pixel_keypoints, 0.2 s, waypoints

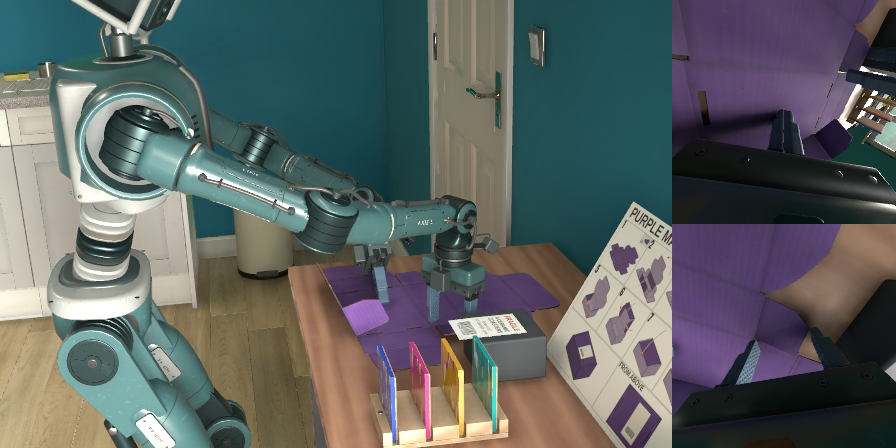R 210 179 1722, 1 94 35, 70 25 -67, 71. L 94 148 1868, 15 91 -38, 9 -40 -91, 0. Base. Camera 1520, -5 -95 -32

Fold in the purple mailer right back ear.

R614538503594616502631638506 L535540503546621503543627506 B500500500
